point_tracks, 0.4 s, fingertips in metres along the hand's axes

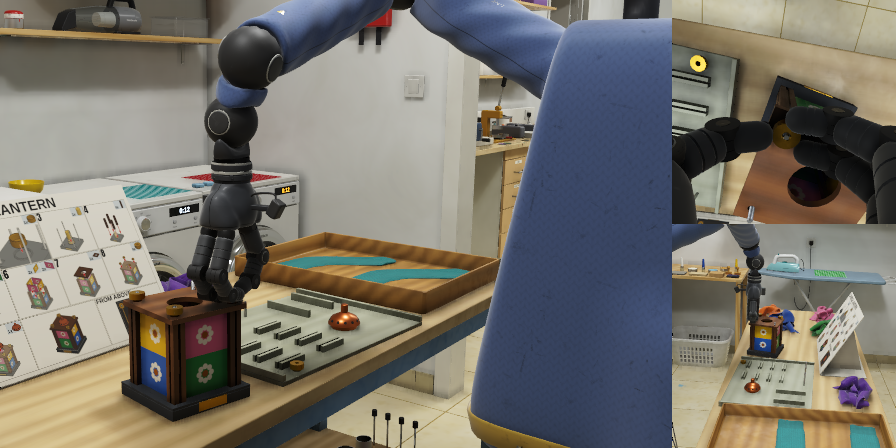R -154 111 1250, -1 98 18, -47 15 -87, 12, tips 0 -20 158, 15 11 159, -15 19 162. Camera 506, 2 -98 -19
0: (231.4, 218.0, 1.228)
1: (238.5, 294.3, 1.264)
2: (226.0, 299.3, 1.236)
3 thumb: (0.000, -0.020, 0.158)
4 index: (0.015, 0.011, 0.159)
5 middle: (-0.015, 0.019, 0.162)

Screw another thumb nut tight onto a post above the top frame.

0: (229.9, 217.9, 1.229)
1: (240.3, 293.0, 1.272)
2: (221.0, 300.5, 1.230)
3 thumb: (0.000, -0.025, 0.158)
4 index: (0.015, 0.030, 0.160)
5 middle: (-0.015, 0.024, 0.161)
